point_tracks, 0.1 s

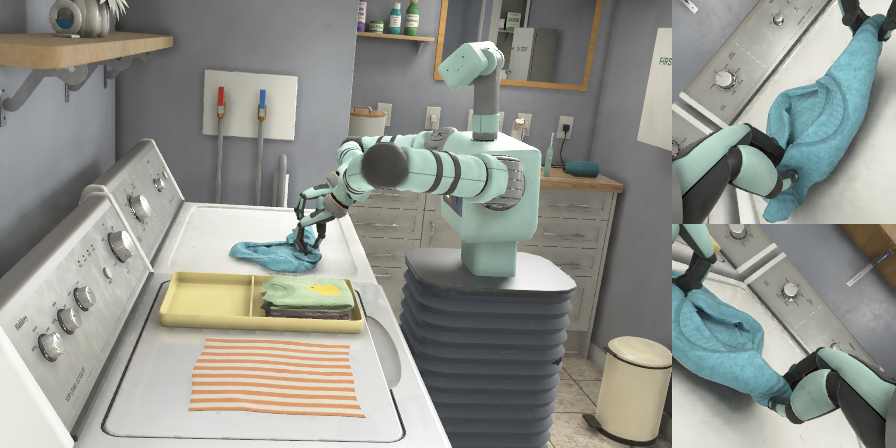R -80 -7 1889, -28 93 22, -95 -24 -21, 0, tips 13 33 104, 17 46 105, 3 45 104. L -62 64 1719, -6 96 26, 100 7 -3, 0, tips 14 -36 102, 18 -49 104, 4 -49 104. Base. Camera 529, 8 -96 -26
0: (317.4, 177.4, 1.863)
1: (308.3, 221.3, 1.891)
2: (301.1, 219.5, 1.887)
3: (0.013, 0.033, 0.104)
4: (0.017, 0.046, 0.105)
5: (0.003, 0.045, 0.104)
10: (312.1, 201.2, 1.688)
11: (313.5, 250.0, 1.719)
12: (305.2, 249.4, 1.719)
13: (0.014, -0.036, 0.102)
14: (0.018, -0.049, 0.104)
15: (0.004, -0.049, 0.104)
base: (0.000, 0.000, 0.000)

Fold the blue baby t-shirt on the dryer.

0: (316.5, 173.9, 1.859)
1: (308.0, 218.1, 1.887)
2: (300.7, 216.4, 1.883)
3: (0.014, 0.046, 0.099)
4: (0.017, 0.035, 0.101)
5: (0.003, 0.041, 0.102)
10: (314.1, 194.0, 1.681)
11: (313.2, 243.1, 1.711)
12: (304.9, 242.1, 1.712)
13: (0.014, -0.045, 0.099)
14: (0.017, -0.041, 0.101)
15: (0.004, -0.046, 0.103)
